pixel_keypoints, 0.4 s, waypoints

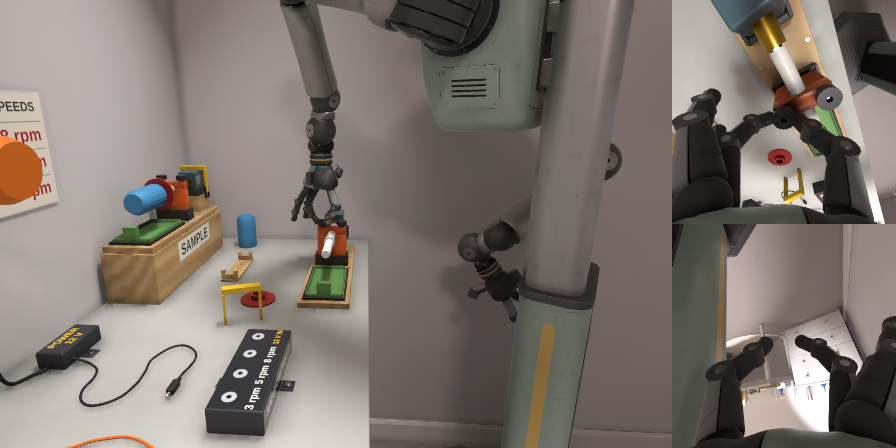R 494 246 1062, 60 80 2, 46 -37 81, 25, tips 0 -22 145, 23 102 129, 0 21 146, -23 101 131. L -38 -12 1095, 0 96 26, 80 16 -58, 18, tips 0 18 144, 23 -77 145, 0 -17 145, -23 -79 145. Base. Camera 1241, -1 -96 -27

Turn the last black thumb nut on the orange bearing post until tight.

R661585500687648497689632503t500500500i500499501m500501500r500502498 L484425499488493502481491495t500483493i500502501m500527487r500503501
